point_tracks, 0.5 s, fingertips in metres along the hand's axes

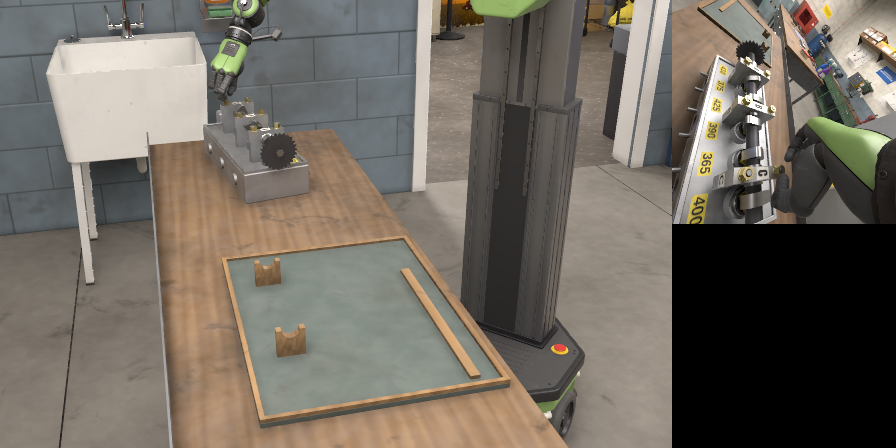R -268 -303 1924, -23 84 49, -25 44 -87, 10, tips 17 29 106, 18 65 108, 6 43 74, -10 41 66. Base. Camera 1562, -1 -90 -43
0: (233.0, 51.3, 1.865)
1: (227.0, 96.3, 1.937)
2: (222.4, 100.0, 1.911)
3 thumb: (0.017, 0.029, 0.106)
4 index: (0.018, 0.065, 0.108)
5 middle: (0.006, 0.043, 0.074)
6 ring: (-0.010, 0.041, 0.066)
base: (0.000, 0.000, 0.000)

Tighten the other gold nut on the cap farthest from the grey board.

0: (232.6, 56.0, 1.870)
1: (226.5, 101.0, 1.941)
2: (222.0, 104.7, 1.914)
3 thumb: (0.016, 0.029, 0.106)
5 middle: (0.006, 0.044, 0.073)
6 ring: (-0.010, 0.041, 0.065)
